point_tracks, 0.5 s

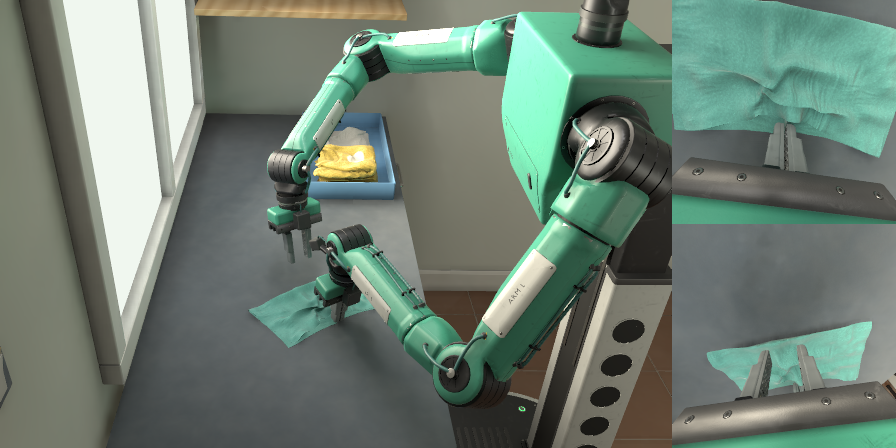R -83 69 1552, 9 92 38, 85 -27 45, 32. L 4 196 1482, -11 74 66, 85 -27 45, 2. Base. Camera 1782, 3 -83 -55
0: (292.4, 204.2, 1.506)
1: (288.2, 256.9, 1.541)
2: (308.3, 250.3, 1.564)
10: (343.6, 275.3, 1.403)
11: (341.1, 312.1, 1.487)
12: (332.5, 315.4, 1.478)
base: (0.000, 0.000, 0.000)

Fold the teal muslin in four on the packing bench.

0: (298.6, 215.6, 1.494)
1: (292.9, 267.4, 1.534)
2: (313.1, 260.6, 1.557)
10: (351.9, 287.4, 1.385)
11: (341.3, 312.9, 1.485)
12: (333.4, 316.0, 1.476)
